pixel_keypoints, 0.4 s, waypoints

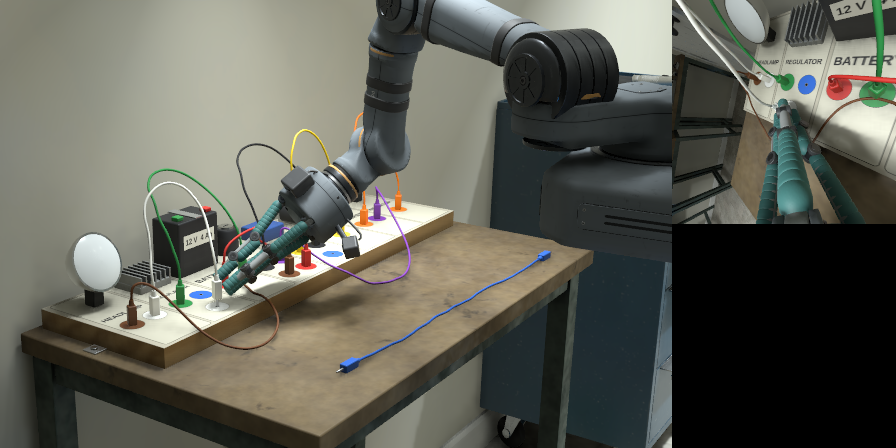R -153 81 1509, -74 65 -19, -33 -11 94, 14. Base. Camera 585, 1 -96 -29

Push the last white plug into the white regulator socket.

R455505501395588505391585496 B500500500
